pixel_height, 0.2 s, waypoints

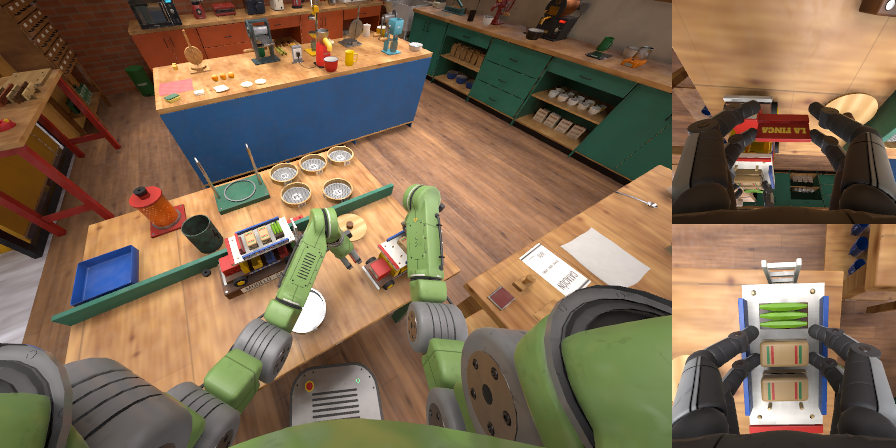R 298 674 450, 29 94 17, 50 0 -86, 55, tips 19 -35 146, 18 35 146, -18 36 147, -18 -36 147. L 41 696 390, 30 94 17, -50 0 86, 53, tips 18 35 146, 18 -35 146, -18 -39 147, -18 38 147. Base. Camera 846, 0 80 60, 100 0 0

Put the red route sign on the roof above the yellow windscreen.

R418235171500500500508t500496500i500504500m500494498r500506498 L347253149500500500501t500500500i500500500m500540487r500459487 B500500500
